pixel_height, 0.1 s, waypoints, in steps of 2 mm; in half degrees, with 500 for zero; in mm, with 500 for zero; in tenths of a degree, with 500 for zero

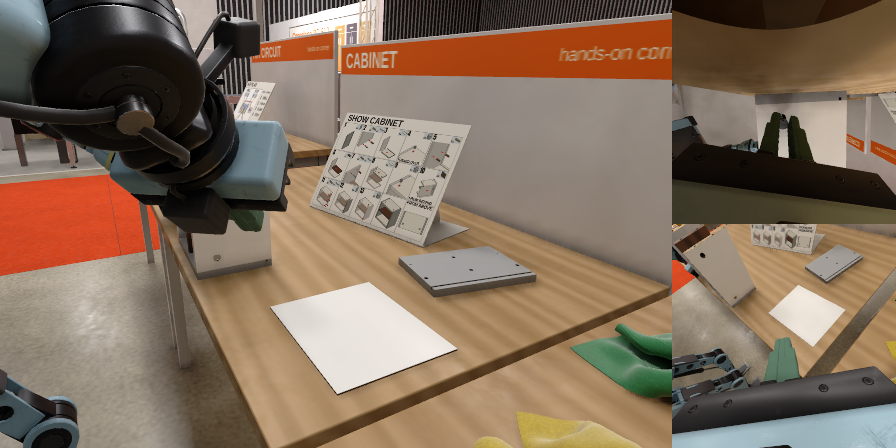R -78 125 374, 13 64 75, 99 -1 -16, 0. L -348 337 994, 52 32 -79, 85 -26 46, 13. Base. Camera 1139, 0 33 94, 100 -1 0

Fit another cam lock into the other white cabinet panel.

R249216507 L190217401500500500487 B500500500
